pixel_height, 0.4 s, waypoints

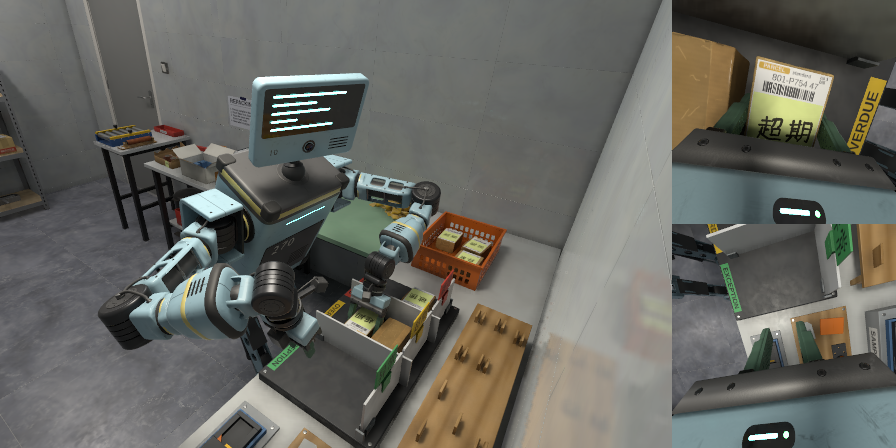R -47 594 551, 20 94 28, 81 0 -58, 34. L 116 829 851, -20 94 -28, -82 0 58, 81. Base. Camera 885, 2 48 88, 100 -4 0

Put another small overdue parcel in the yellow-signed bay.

R301345291 L368330054500500500495 B500500500
